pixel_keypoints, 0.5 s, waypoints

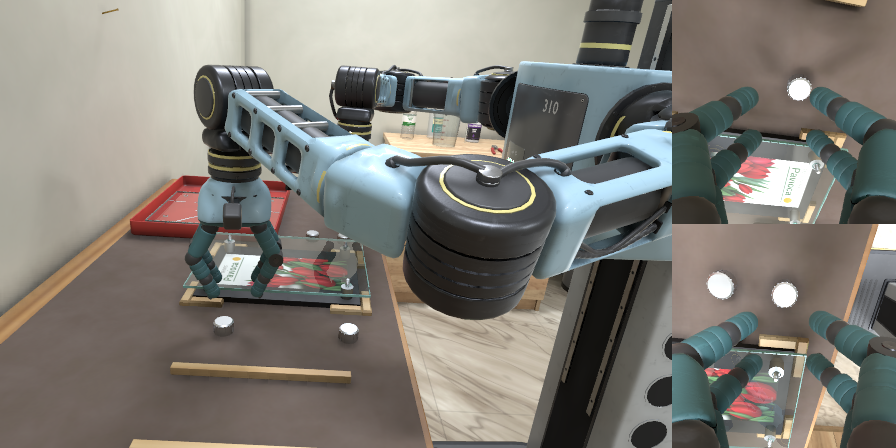R 21 -23 857, -7 93 35, 99 3 13, 35, tips 18 -26 131, 19 26 131, -19 26 131, -19 -25 131. L -124 69 580, -7 93 35, -99 -1 -17, 35, tips 19 26 131, 19 -26 131, -19 -26 131, -19 26 131. Base. Camera 1118, 7 -93 -35

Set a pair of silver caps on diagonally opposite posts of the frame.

R516384500498479501524481500t500500500i500500500m500500500r500500500 L399443500375582499424581501t500500500i500500500m500499500r500500500 B507508472
